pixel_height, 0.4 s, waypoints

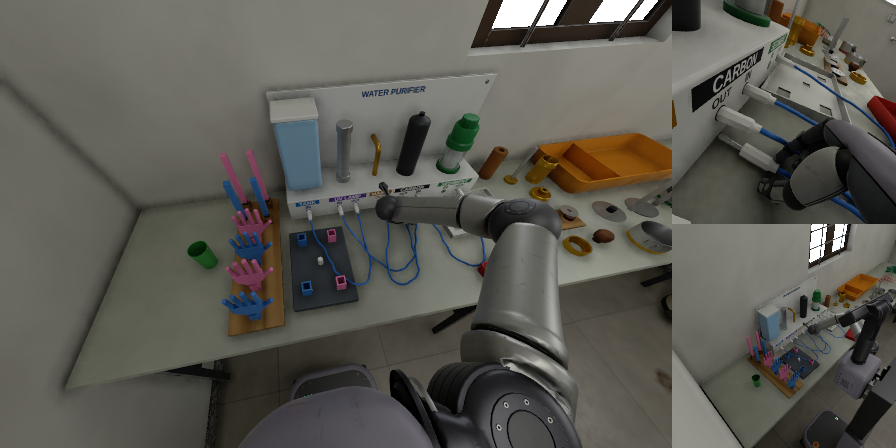R 236 609 487, -1 90 44, 100 0 1, 14, tips 13 21 105, 12 59 105, 6 36 62, -9 33 56. Base. Head -11 53. Camera 621, 0 80 60, 100 0 0

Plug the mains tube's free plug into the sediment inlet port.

R403216012500497500491t500509497i502489498m500500499r500500499 B500500500
